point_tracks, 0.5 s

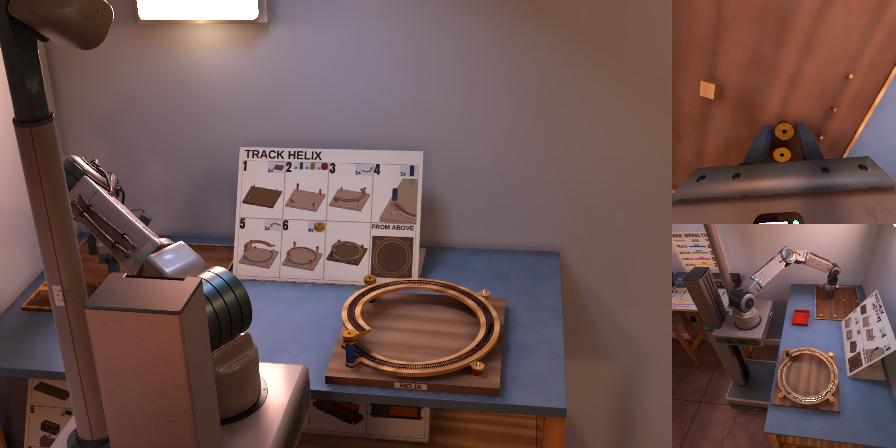R -493 127 2125, 6 90 43, 21 41 -89, 36. Base. Camera 1039, -5 -90 -44
0: (106.4, 231.5, 2.073)
1: (115.1, 273.7, 2.150)
2: (115.1, 285.4, 2.100)
base: (0.000, 0.000, 0.000)

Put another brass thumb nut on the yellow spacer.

0: (106.3, 231.4, 2.073)
1: (115.0, 277.3, 2.134)
2: (115.0, 281.5, 2.116)
